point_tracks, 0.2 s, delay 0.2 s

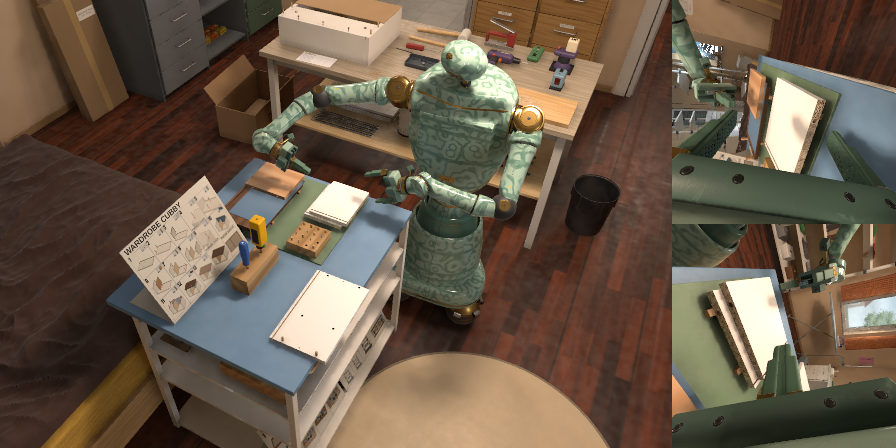R -111 -204 2264, 83 56 -8, 30 -55 -78, 0. L 143 -138 2247, -80 2 59, 37 80 47, 110. Base. Camera 1562, 0 -72 -69
0: (280.4, 152.4, 2.273)
1: (305.4, 171.3, 2.272)
2: (306.7, 168.1, 2.257)
10: (400.2, 185.0, 2.176)
11: (378.4, 200.8, 2.277)
12: (366.8, 172.3, 2.216)
base: (0.000, 0.000, 0.000)

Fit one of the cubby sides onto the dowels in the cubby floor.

0: (280.3, 152.5, 2.273)
1: (305.3, 171.5, 2.272)
2: (306.6, 168.2, 2.256)
10: (399.4, 185.8, 2.173)
11: (377.6, 201.5, 2.275)
12: (366.0, 173.1, 2.214)
